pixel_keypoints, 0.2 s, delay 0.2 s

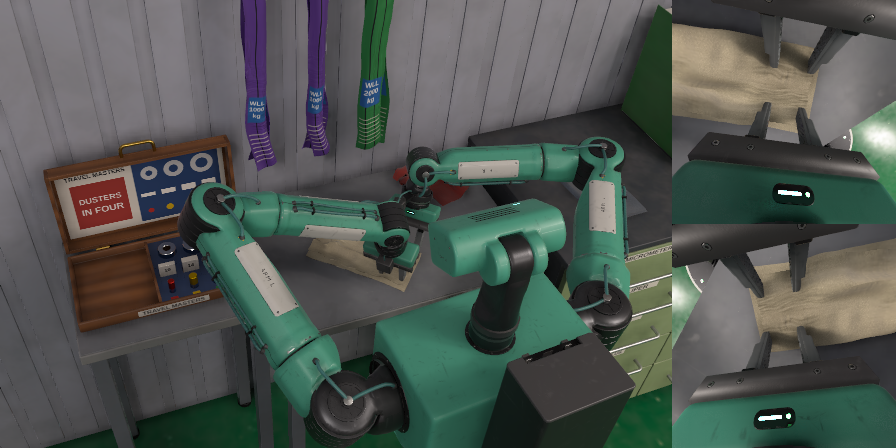R 156 60 1750, -15 88 44, -91 -30 27, 38. L 125 105 1703, 9 50 86, 91 32 -28, 38. Base. Camera 1282, 3 -71 -70

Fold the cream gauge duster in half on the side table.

R577468501577543502557534500 L552531502564575502545564501 B500500500
